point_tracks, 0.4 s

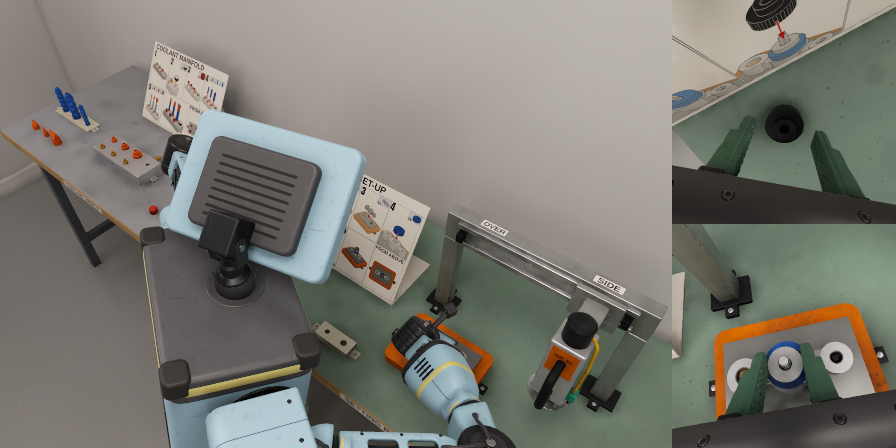R 255 274 1324, 45 18 88, 76 44 -48, 33. L -108 94 1604, 3 70 71, 16 70 -70, 58. Base. Camera 1248, -3 -70 -71
0: (425.6, 336.9, 1.219)
1: (431.5, 330.8, 1.337)
2: (450.2, 342.6, 1.311)
10: (294.4, 226.6, 1.519)
11: (299.5, 265.2, 1.577)
12: (296.5, 245.6, 1.631)
base: (0.000, 0.000, 0.000)

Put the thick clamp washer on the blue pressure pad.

0: (425.6, 336.9, 1.219)
1: (437.3, 334.4, 1.329)
2: (444.4, 338.9, 1.319)
10: (294.9, 234.0, 1.540)
11: (299.9, 271.9, 1.598)
12: (296.9, 252.3, 1.652)
